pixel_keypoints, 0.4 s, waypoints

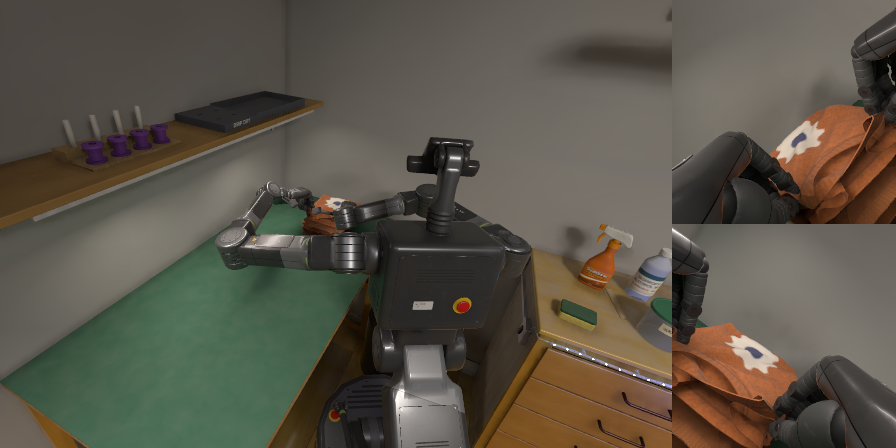R 33 -15 1331, -4 49 87, 25 -84 48, 0, tips 16 42 125, 22 54 127, 4 49 126, -13 47 122, -28 49 109. L -107 -60 1378, 30 61 74, -61 71 -34, 0, tips 16 -41 124, 22 -54 127, 2 -50 125, -12 -47 121, -28 -49 109. Base. Camera 776, 8 -85 -52

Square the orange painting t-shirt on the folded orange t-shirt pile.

R509467496507495496508489496t505541476i496475488m501487493r500500500l501501500 L462446498471478498475473498t505464478i496526487m503510494r500500500l500500500 B500500500
